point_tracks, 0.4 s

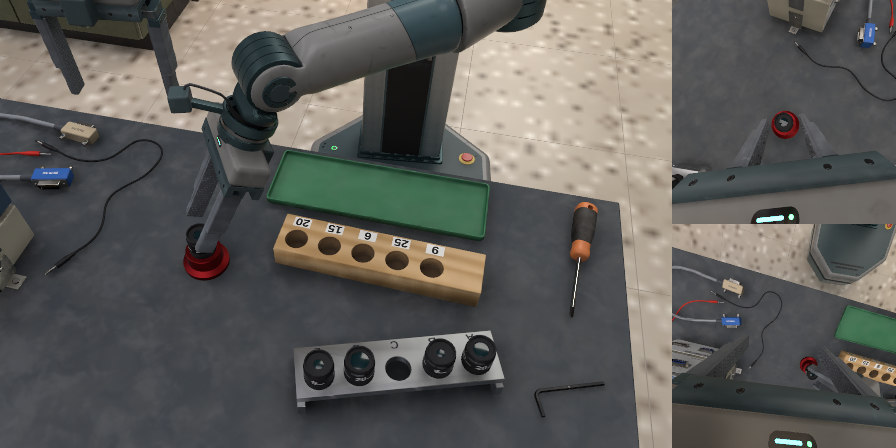R -293 -190 813, 0 62 78, 99 9 -7, 128. L -188 3 819, -43 67 60, -34 -74 58, 56. Camera 727, 0 -62 -78
0: (94.9, 6.5, 0.718)
1: (71.5, 81.4, 0.818)
2: (174.9, 89.3, 0.807)
10: (228.4, 161.5, 0.747)
11: (194.8, 205.3, 0.841)
12: (206.2, 245.6, 0.797)

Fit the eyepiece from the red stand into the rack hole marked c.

0: (95.0, 6.4, 0.719)
1: (71.5, 81.3, 0.818)
2: (174.9, 89.3, 0.807)
10: (226.8, 175.9, 0.765)
11: (194.5, 218.0, 0.858)
12: (205.2, 256.5, 0.815)
